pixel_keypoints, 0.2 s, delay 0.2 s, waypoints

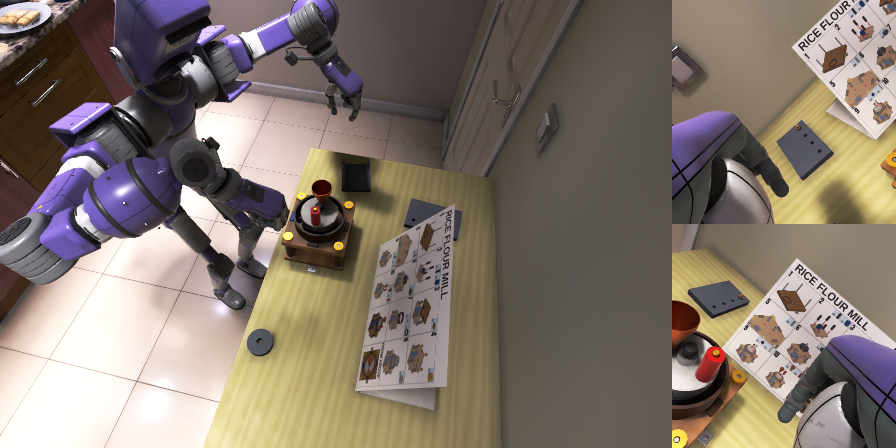R -142 -3 782, -2 55 83, 100 6 -1, 17, tips 15 25 124, 15 69 126, 7 44 74, -10 40 66. L 18 -287 937, -2 54 84, -89 -40 23, 21, tips 15 -22 124, 15 -71 125, 6 -44 74, -10 -40 66. Base. Camera 1786, 1 -55 -83

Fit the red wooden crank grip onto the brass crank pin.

R393458428394512437416513437t500500500i500499500m500500500r500500500 L508272499497329500514339498t500500500i500500501m500500499r500500499 B500500500
